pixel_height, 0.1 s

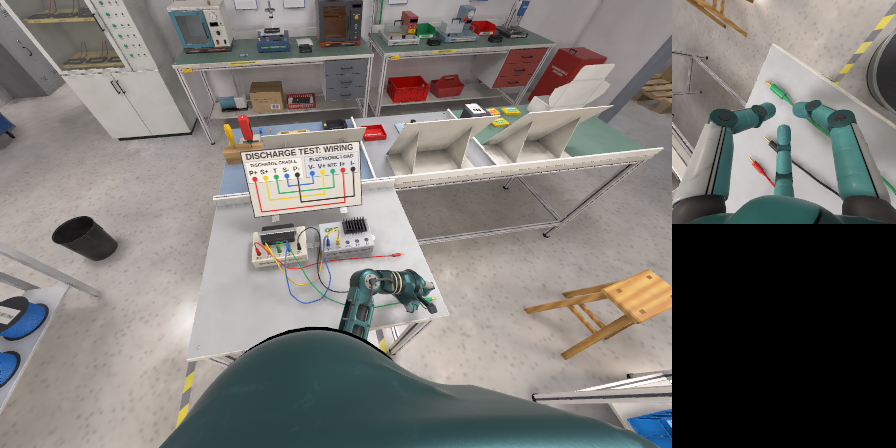R 256 728 277, 53 84 8, -84 54 -12, 25, tips 0 -20 152, 18 10 153, -18 11 153. Base. Camera 791, 0 79 61, 100 0 0

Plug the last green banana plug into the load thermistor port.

R417295063500499499501i500499500m500500500 B500500500
